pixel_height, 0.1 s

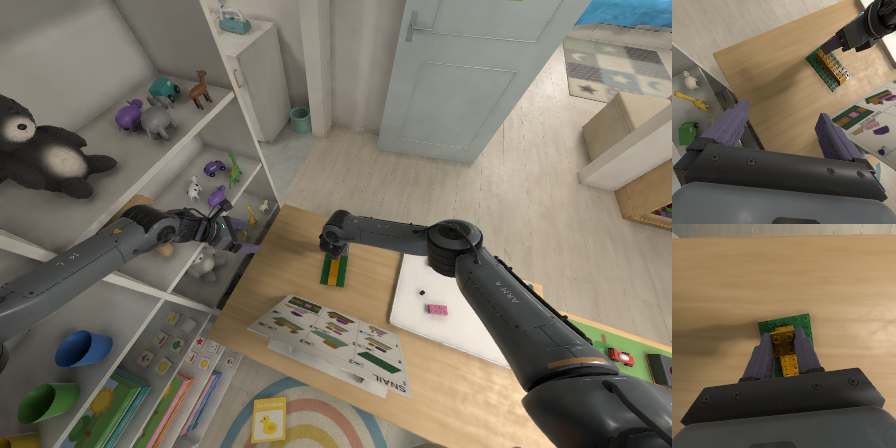R 3 816 352, 5 95 32, 99 0 -16, 31. L -283 655 327, 49 83 27, 53 -4 -85, 94. Base. Camera 889, 0 87 50, 100 0 0

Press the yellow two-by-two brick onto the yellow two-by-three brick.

R336249069500500500470 L248236235 B500500500
